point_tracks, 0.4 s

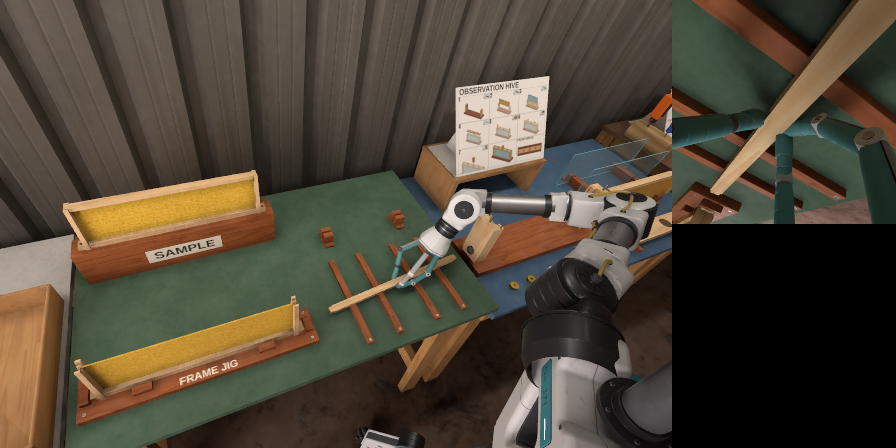R 186 174 1072, -51 75 42, 50 65 -57, 8, tips 0 -23 197, 3 2 199, -3 2 200. Base. Camera 901, 9 -68 -73
0: (423.6, 253.3, 1.021)
1: (395.8, 279.3, 1.079)
2: (401.5, 286.4, 1.064)
3: (0.000, -0.023, 0.197)
4: (0.003, 0.002, 0.199)
5: (-0.003, 0.002, 0.200)
base: (0.000, 0.000, 0.000)

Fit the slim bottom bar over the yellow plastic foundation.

0: (425.0, 249.9, 1.010)
1: (391.0, 269.1, 1.085)
2: (408.8, 291.1, 1.036)
3: (0.000, 0.013, 0.183)
4: (-0.045, -0.026, 0.165)
5: (0.046, -0.026, 0.165)
